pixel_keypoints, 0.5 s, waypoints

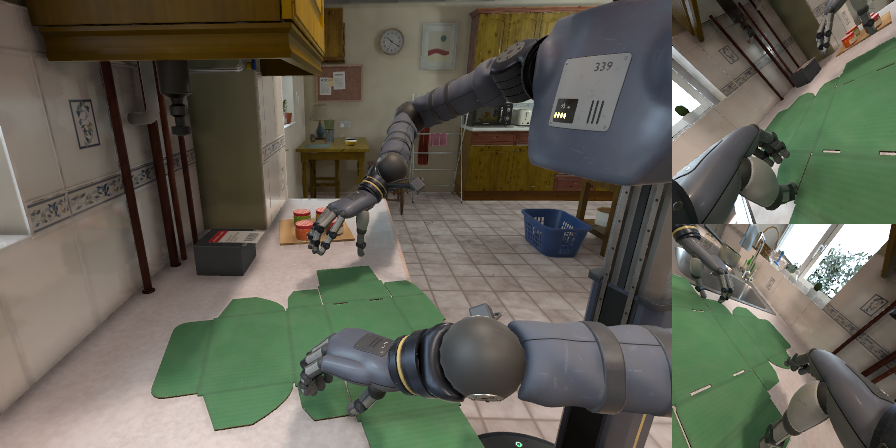R 12 56 809, -23 96 13, -75 -9 -65, 96, tips 14 -13 123, 21 106 124, 4 106 125, -13 107 122, -28 104 102. L 6 219 500, -30 81 51, 74 53 -41, 35, tips 12 -22 125, 21 -72 125, 4 -72 125, -12 -73 122, -27 -74 109. Base. Camera 1305, -1 -95 -32

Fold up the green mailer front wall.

R518456500t499500500r500500500l500500500 L545654525531768522497718526t514508500i500500500m500499500r500500500l500500500 B500500500
